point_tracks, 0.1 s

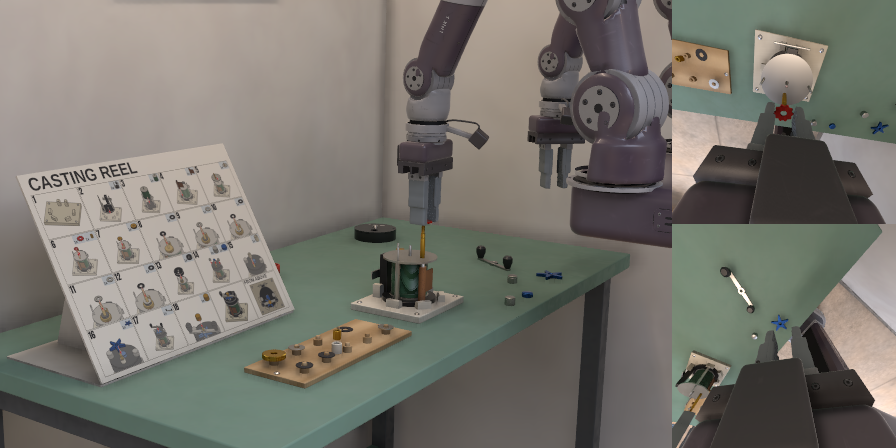R 410 -81 1953, -1 98 20, 98 -3 19, 23. L 144 -14 1692, -1 98 20, 57 -16 81, 27. Base. Camera 1348, 1 -98 -21
0: (556.2, 116.4, 1.929)
1: (542.2, 180.4, 1.950)
2: (563.6, 179.9, 1.957)
10: (425.6, 141.3, 1.667)
11: (430.3, 212.4, 1.711)
12: (416.0, 216.8, 1.673)
base: (0.000, 0.000, 0.000)

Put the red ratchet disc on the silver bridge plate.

0: (556.1, 116.5, 1.930)
1: (542.1, 180.5, 1.950)
2: (563.6, 180.0, 1.958)
10: (425.5, 147.9, 1.671)
11: (429.5, 218.9, 1.712)
12: (416.6, 223.0, 1.678)
